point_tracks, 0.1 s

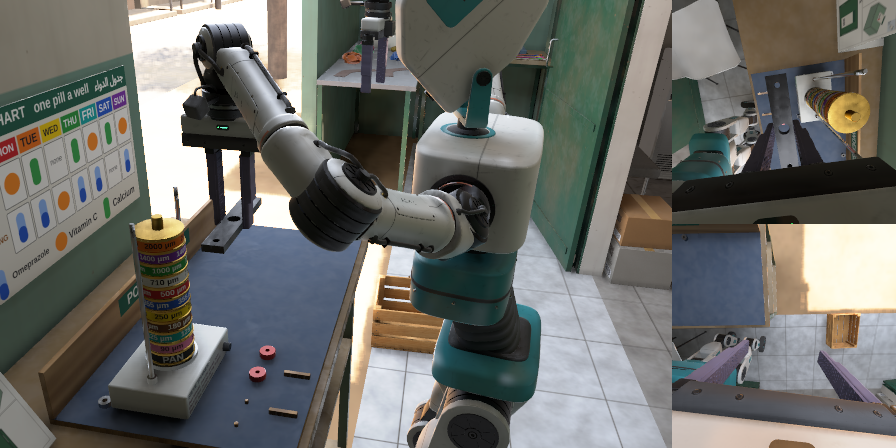R 99 -374 1532, -3 90 43, 33 -40 86, 128. L -159 -10 904, -2 90 43, -98 -10 15, 34. Base. Camera 1596, 3 -90 -43
0: (375.2, 34.6, 1.480)
1: (364.4, 87.2, 1.469)
2: (379.9, 76.8, 1.595)
10: (228.8, 142.9, 0.852)
11: (216.6, 215.1, 0.908)
12: (249.5, 218.5, 0.900)
base: (0.000, 0.000, 0.000)

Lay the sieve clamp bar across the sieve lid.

0: (375.2, 34.7, 1.481)
1: (364.3, 87.3, 1.469)
2: (379.9, 76.9, 1.596)
10: (201.4, 120.9, 0.845)
11: (200.5, 196.0, 0.898)
12: (212.8, 197.3, 0.895)
